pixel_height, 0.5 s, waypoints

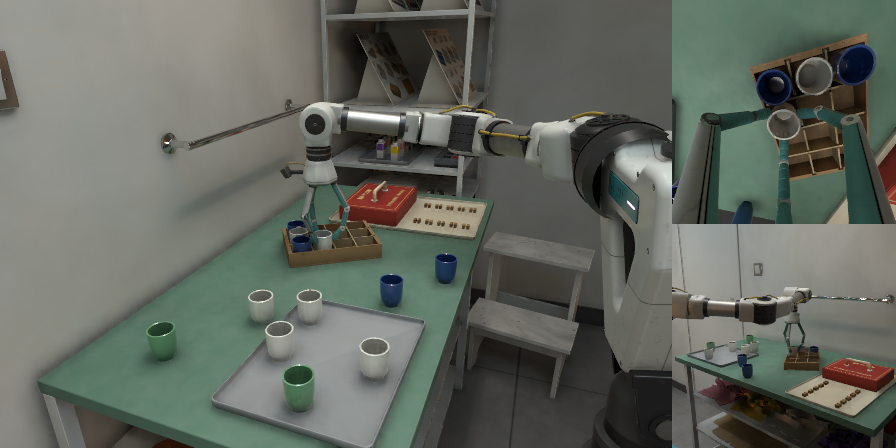R -48 484 1125, 0 100 0, 55 0 83, 41, tips 0 -27 198, 22 14 199, -24 14 199. Base. Camera 548, -1 37 93, 100 3 0

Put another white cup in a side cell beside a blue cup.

R321240053500499500507t500497500i504502500m496502500 B500501500
